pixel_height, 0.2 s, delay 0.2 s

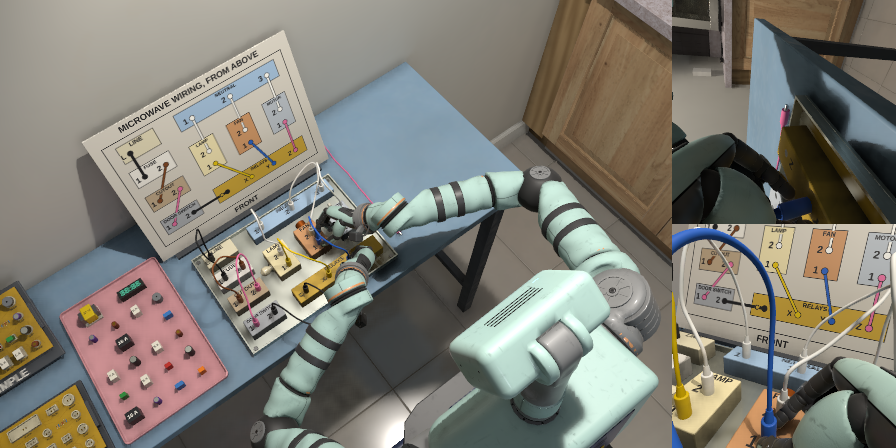R -110 1234 631, -54 77 -33, -55 -3 83, 4, tips 14 28 104, 13 52 106, 5 37 53. L -48 1240 581, -44 77 46, -70 2 -71, 12, tips 13 -22 104, 13 -57 106, 5 -36 59. Base. Camera 1289, -6 88 47, 100 6 0

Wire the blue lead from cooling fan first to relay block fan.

R320237056500500500501t499499500i500500500m500500506 L349258048500500500501t499500500i500500500m500500503 B500500500
